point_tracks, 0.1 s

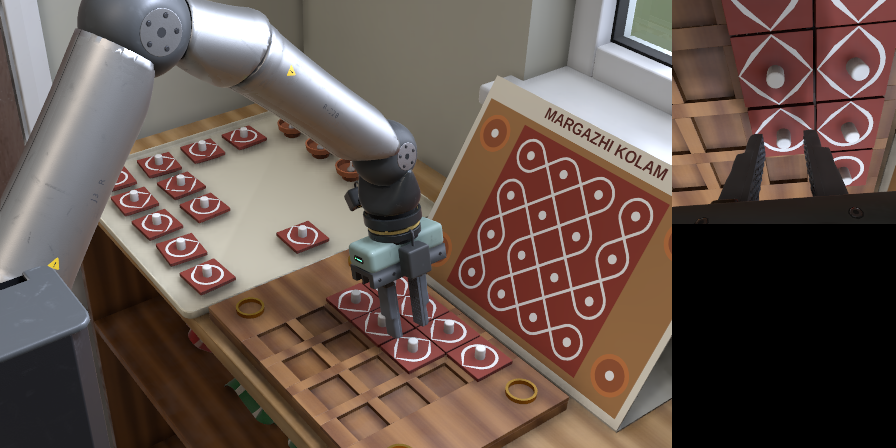R 89 121 1225, 15 91 38, 82 -33 47, 31. Camera 851, 0 -83 -56
0: (394.0, 232.4, 1.180)
1: (390.0, 327.6, 1.213)
2: (421.9, 312.4, 1.237)

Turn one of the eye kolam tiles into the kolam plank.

0: (373.1, 200.3, 1.211)
1: (367.2, 292.5, 1.249)
2: (398.4, 278.3, 1.273)
